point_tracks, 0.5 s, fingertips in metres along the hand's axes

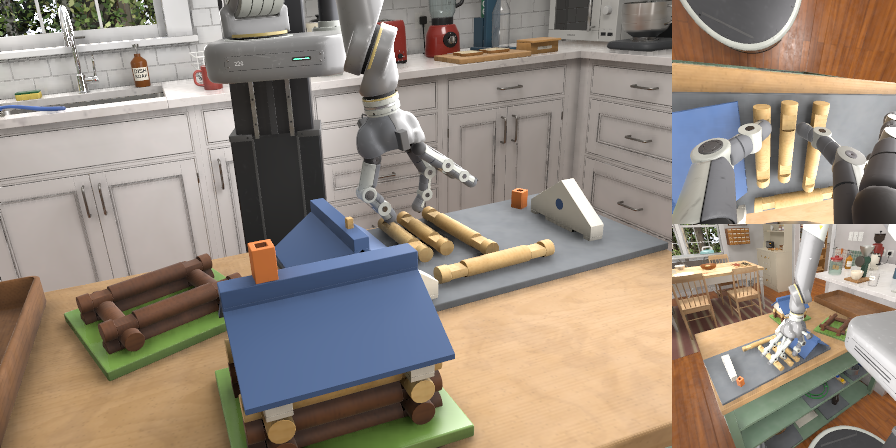R 119 -33 1020, 24 88 41, 91 -35 23, 33, tips 0 -29 176, 30 125 157, 0 27 178, -30 125 157. Base. Camera 410, -7 -93 -36
0: (388.6, 141.6, 0.971)
1: (388.7, 209.9, 1.014)
2: (415.0, 199.6, 1.026)
3 thumb: (0.000, -0.029, 0.176)
4 index: (0.030, 0.125, 0.157)
5 middle: (0.000, 0.027, 0.178)
6 ring: (-0.030, 0.125, 0.157)
base: (0.000, 0.000, 0.000)

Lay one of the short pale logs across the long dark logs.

0: (379.0, 135.6, 1.002)
1: (379.5, 202.1, 1.045)
2: (405.1, 192.2, 1.058)
